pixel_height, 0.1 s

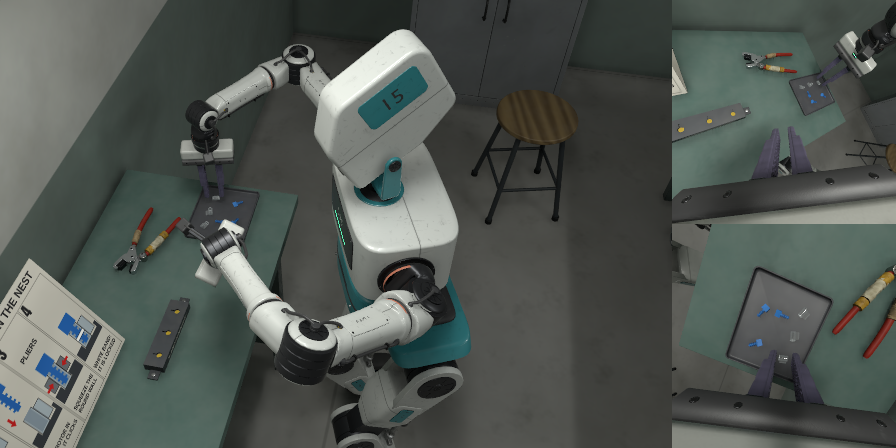R -304 1354 1314, 0 100 0, -100 0 -8, 28. L -240 1219 975, -17 82 55, 42 -45 79, 16. Base. Camera 1403, 1 75 66, 100 -2 0

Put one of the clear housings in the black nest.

R213192040501500500500 L216254165515471482500 B500500500
